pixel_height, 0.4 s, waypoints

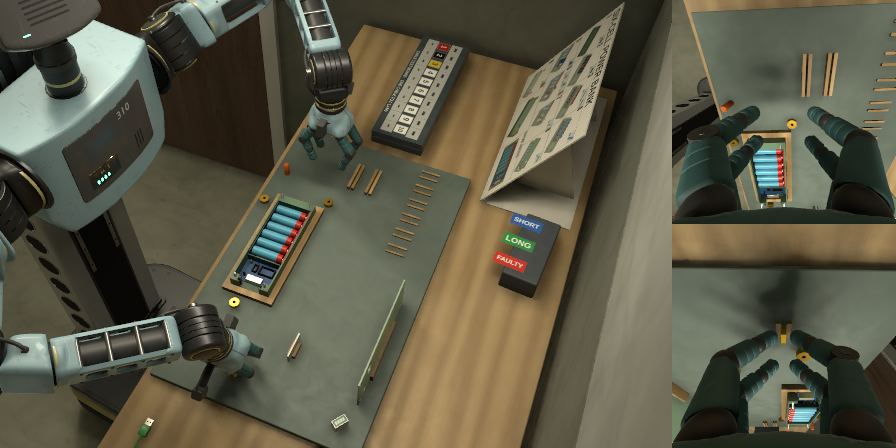R -177 1156 573, 12 95 28, -93 0 37, 12, tips 19 -14 131, 19 14 131, -19 14 131, -19 -14 131. L -11 1078 989, 0 100 0, 90 0 -43, 49, tips 19 32 131, 19 -33 131, -19 -32 131, -19 32 131. Base. Camera 1199, 0 80 60, 100 0 0

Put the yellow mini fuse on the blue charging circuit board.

R236357043501499501488t500508500i500490500m500492500r500508500 L331152120500500500499t500500500i500500500m500501500r500499500 B500499500
